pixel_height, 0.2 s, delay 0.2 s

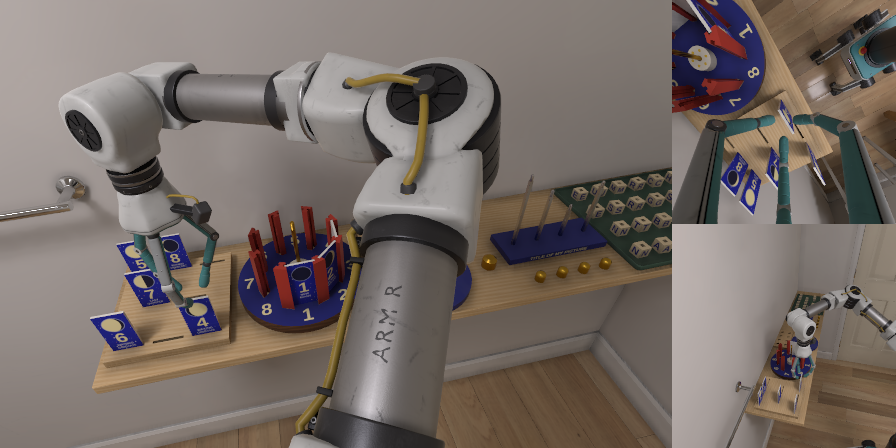R -264 468 423, 0 100 0, -76 0 -65, 32, tips 0 -22 199, 19 11 200, -20 11 199. Base. Camera 592, -4 64 77, 100 7 0

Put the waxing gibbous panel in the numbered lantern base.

R190292115500500500494t500503500i496497500m503498500 B500500500
